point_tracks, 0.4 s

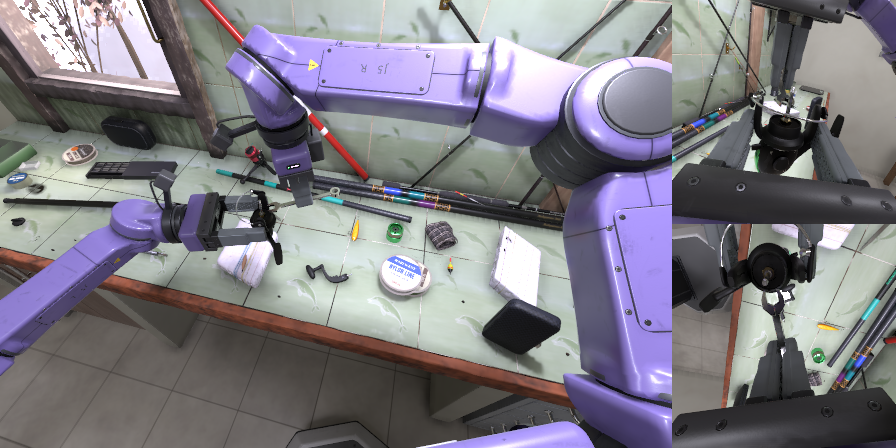R -56 -47 510, 10 61 79, -22 -76 61, 7. L -134 -10 529, 100 -6 6, 8 77 -63, 62. Base. Head -9 50. Camera 656, 0 -64 -77
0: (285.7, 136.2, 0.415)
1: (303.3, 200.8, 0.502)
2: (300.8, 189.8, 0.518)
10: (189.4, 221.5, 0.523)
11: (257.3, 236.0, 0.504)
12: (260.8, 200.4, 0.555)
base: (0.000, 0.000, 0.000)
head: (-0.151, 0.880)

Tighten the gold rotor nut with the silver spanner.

0: (280.2, 140.2, 0.417)
1: (298.4, 202.4, 0.506)
2: (296.5, 194.1, 0.518)
10: (189.3, 221.4, 0.522)
11: (257.5, 233.5, 0.506)
12: (260.6, 202.3, 0.551)
